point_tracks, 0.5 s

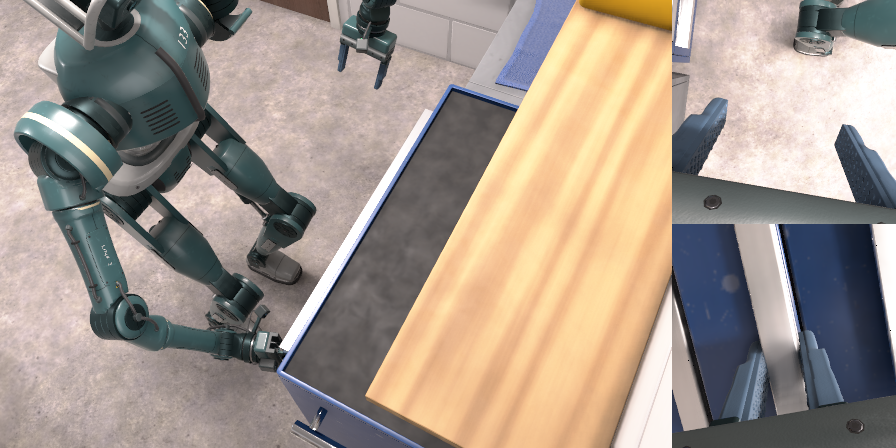R -49 288 1414, 98 9 -19, -12 -50 -86, 24. L 54 -338 1458, -16 62 77, -86 -46 19, 84. Base. Camera 1417, -12 -50 -86
0: (260.1, 347.9, 1.437)
1: (314.0, 357.8, 1.433)
2: (311.0, 351.3, 1.395)
10: (369.7, 28.0, 1.365)
11: (339.2, 63.6, 1.468)
12: (379.3, 82.9, 1.448)
base: (0.000, 0.000, 0.000)

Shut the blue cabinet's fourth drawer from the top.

0: (265.6, 350.6, 1.432)
1: (319.4, 360.3, 1.424)
2: (317.3, 355.0, 1.396)
10: (369.9, 28.2, 1.365)
11: (339.3, 63.8, 1.468)
12: (379.4, 83.0, 1.448)
